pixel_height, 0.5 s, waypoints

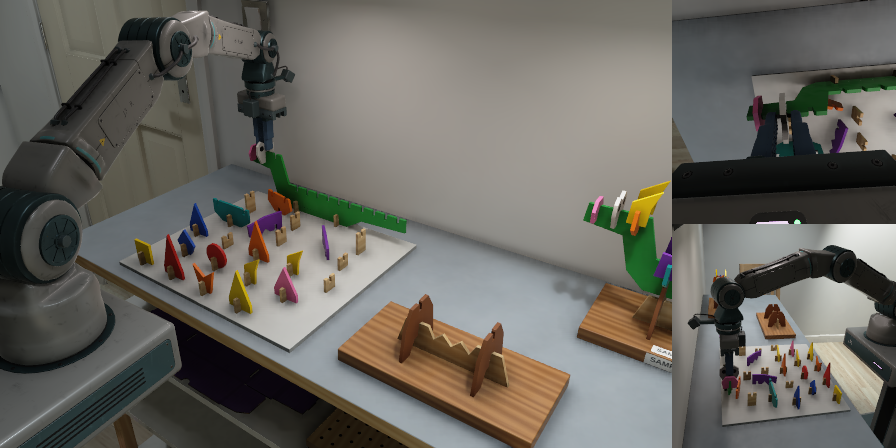R -178 493 1307, -1 100 0, 80 1 -60, 15. Base. Camera 653, -1 48 88, 100 2 0

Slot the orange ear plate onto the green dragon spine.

R263135180500500500500 B500500500
